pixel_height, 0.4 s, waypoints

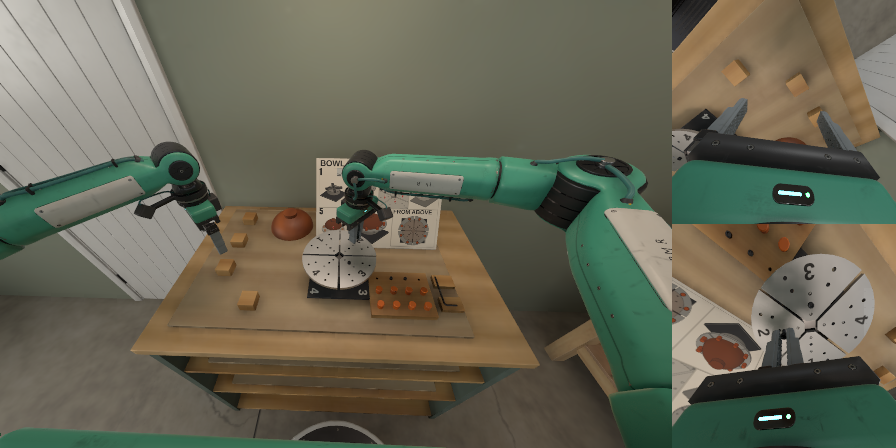R 55 449 450, -1 100 0, -70 0 -71, 8. L -323 418 417, 0 100 -1, -69 0 72, 104. Base. Camera 604, 0 66 75, 100 0 0

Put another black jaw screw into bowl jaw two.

R349236148500481500492 L212236187500502500500 B500500500
